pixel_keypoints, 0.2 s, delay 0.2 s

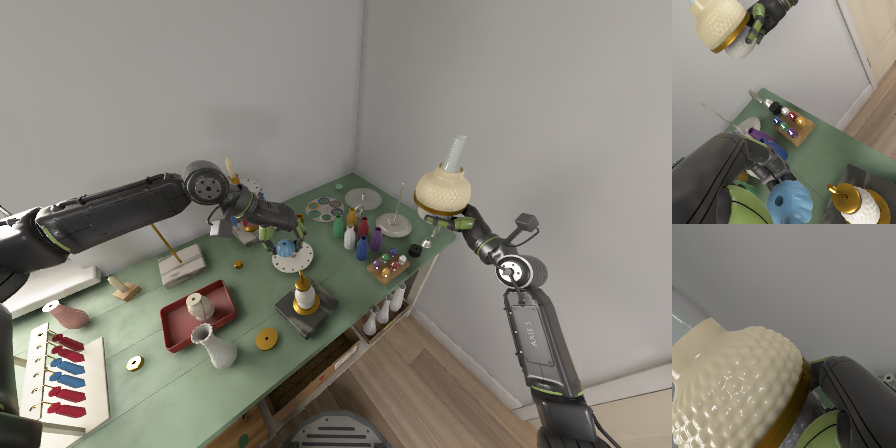R 259 -37 586, -82 -31 49, 57 -56 60, 72, tips 15 5 124, 23 91 125, 5 93 125, -10 43 56, -22 41 51. L -120 56 535, 1 73 69, -94 23 -23, 33, tips 15 -21 124, 24 -70 125, 6 -69 125, -10 -42 56, -22 -42 51. Base. Head 1 43. Camera 665, 0 -73 -68

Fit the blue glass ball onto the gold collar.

R650497497593489506602465490t506555483i497469497m500469493r499499500l500500500 L453483463452543478469542457t501483496i499510498m500508498r500500500l500500500 B500500500 E500500
